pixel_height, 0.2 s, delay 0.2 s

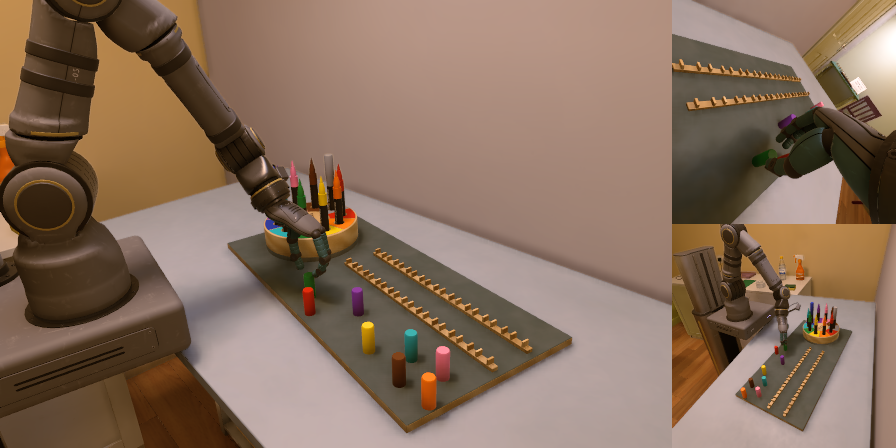R -72 403 755, 0 100 0, 82 0 -57, 25, tips 13 21 105, 18 58 105, 4 59 105. Base. Camera 474, -3 40 92, 100 7 0

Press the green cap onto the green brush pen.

R309275052500500500486t500508500i500493500m500493500 B500500500
